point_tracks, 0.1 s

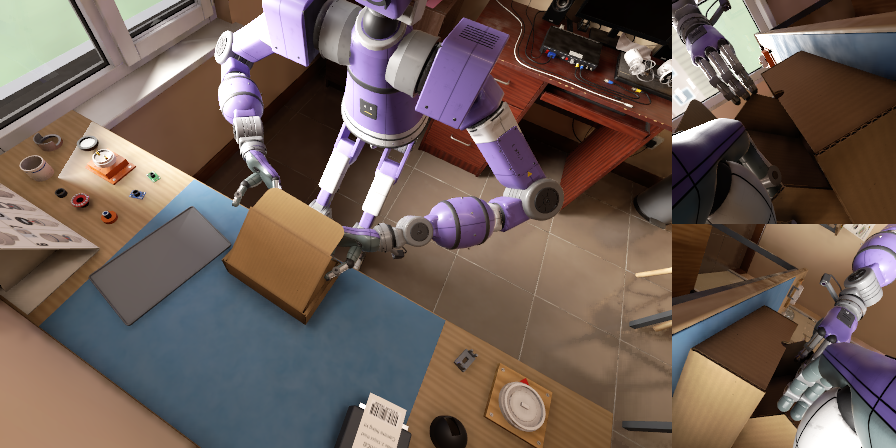R -201 -39 785, -35 85 -39, 93 35 -7, 60, tips 15 6 124, 20 80 126, 4 80 125, -12 83 122. L -29 99 708, -63 70 -33, 78 56 -28, 0, tips 16 -29 124, 23 -42 123, 4 -44 123, -12 -60 121. Base. Camera 786, 9 -50 -86
0: (272.6, 167.9, 0.832)
1: (236.6, 201.3, 0.788)
2: (266.8, 212.6, 0.782)
3: (0.015, 0.006, 0.124)
4: (0.020, 0.080, 0.126)
5: (0.004, 0.080, 0.125)
6: (-0.012, 0.083, 0.122)
10: (355.4, 229.6, 0.748)
11: (325.3, 271.3, 0.705)
12: (318.3, 265.8, 0.710)
13: (0.016, -0.029, 0.124)
14: (0.023, -0.042, 0.123)
15: (0.004, -0.044, 0.123)
16: (-0.012, -0.060, 0.121)
base: (0.000, 0.000, 0.000)

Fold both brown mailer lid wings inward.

0: (271.2, 167.1, 0.834)
1: (234.8, 200.2, 0.790)
2: (265.4, 211.8, 0.784)
3: (0.015, 0.008, 0.124)
4: (0.021, 0.083, 0.125)
5: (0.004, 0.083, 0.125)
6: (-0.012, 0.086, 0.121)
10: (355.7, 230.6, 0.748)
11: (325.9, 272.5, 0.705)
12: (318.8, 267.0, 0.711)
13: (0.017, -0.045, 0.119)
14: (0.019, -0.037, 0.120)
15: (0.004, -0.042, 0.122)
